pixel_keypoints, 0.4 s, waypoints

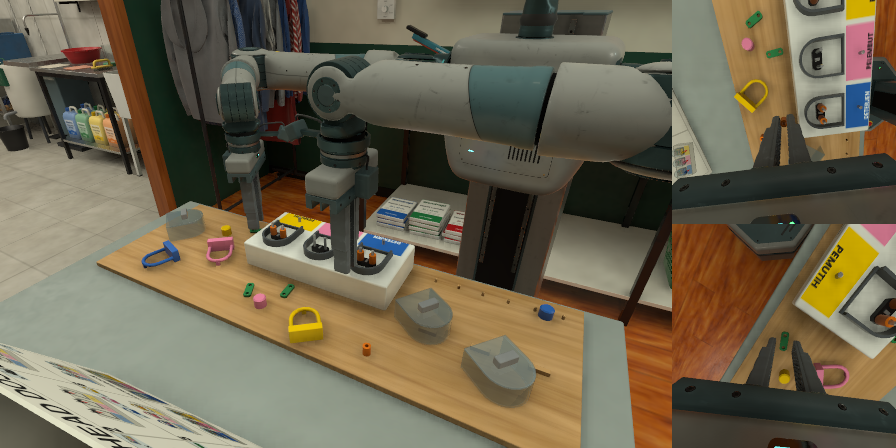R -181 -10 887, 3 86 50, -7 50 -86, 28. L 15 58 615, 3 87 50, 48 -45 75, 11. Camera 1327, -3 -86 -50

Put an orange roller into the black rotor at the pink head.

R412418500422484500417500500 L485399623491492604486500620
